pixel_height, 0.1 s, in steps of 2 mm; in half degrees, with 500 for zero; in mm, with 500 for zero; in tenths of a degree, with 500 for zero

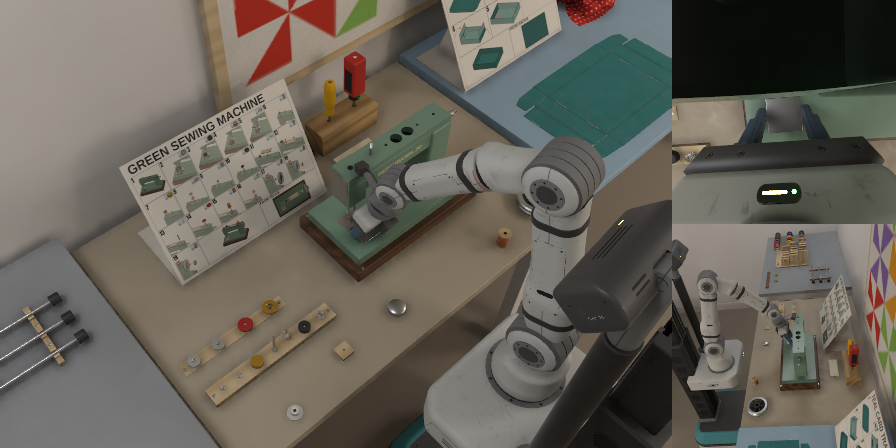R 70 1219 927, -24 93 27, 75 0 66, 51. Base. Camera 2079, 0 79 61, 100 0 0

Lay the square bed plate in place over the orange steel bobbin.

R364226429500500500490
